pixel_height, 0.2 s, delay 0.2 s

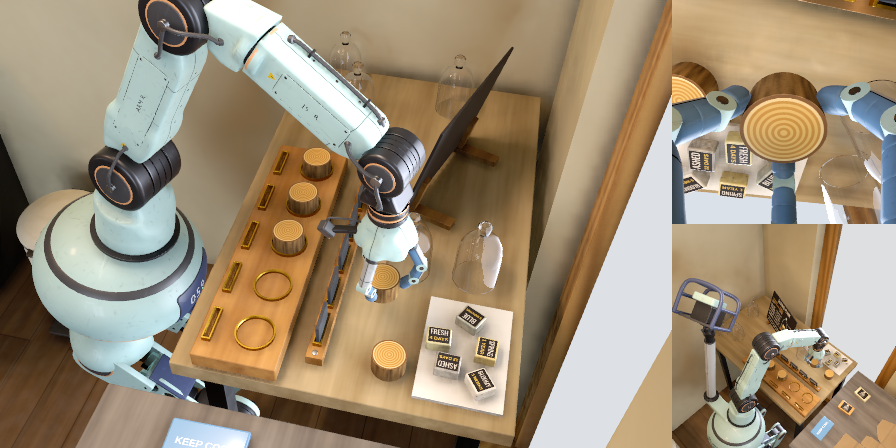R 79 920 758, 0 100 0, 55 0 83, 50, tips 0 -33 146, 29 17 146, -28 16 146. Base. Camera 1013, 0 72 69, 100 0 0

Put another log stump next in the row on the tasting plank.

R334266108500500501485t500511497i485491495m514493495 B500500500
